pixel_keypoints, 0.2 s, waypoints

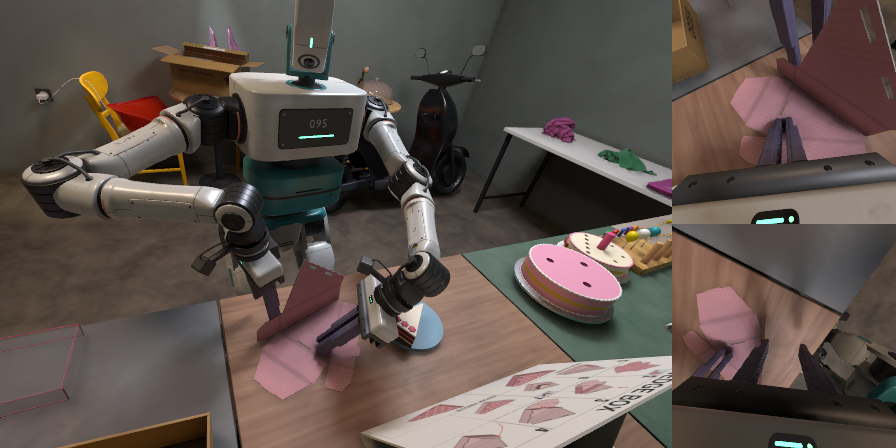R -146 165 671, 1 74 68, -62 -52 58, 55. L -24 242 651, -69 60 39, -1 -56 83, 8. Base. Camera 581, 14 -82 -55

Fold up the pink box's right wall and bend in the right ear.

R423571490443647487424608494 L528639510486670514486692507 B500500500
